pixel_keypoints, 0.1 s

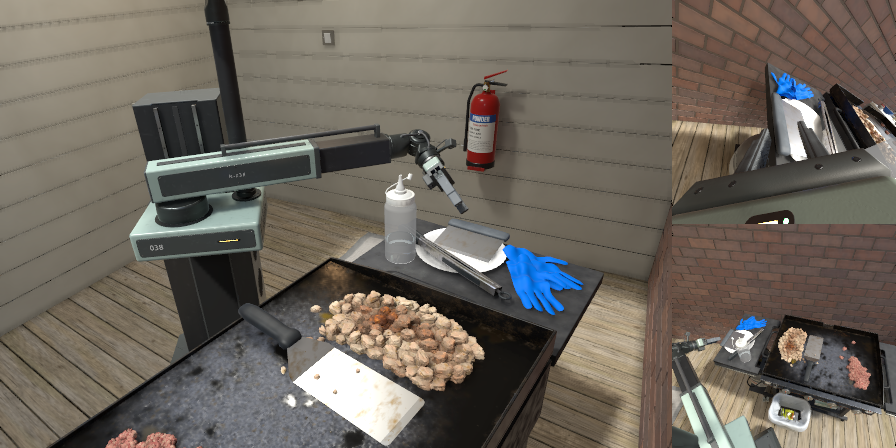R 341 -53 1284, 36 76 -54, -50 -34 -80, 47. Camera 598, -6 -88 -47

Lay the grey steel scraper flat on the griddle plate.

R601426500624479501617467501
